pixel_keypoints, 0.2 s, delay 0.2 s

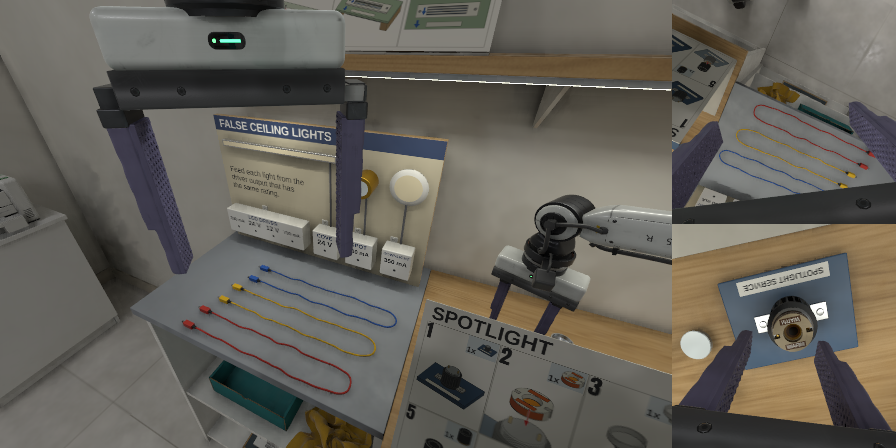R 352 210 582, 1 85 53, -71 -36 60, 63. L -62 20 254, 0 85 52, -99 8 -14, 128. Base. Camera 594, 0 -85 -52

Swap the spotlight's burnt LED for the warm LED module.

R689590497691676497647640496 L406311500 B500500500
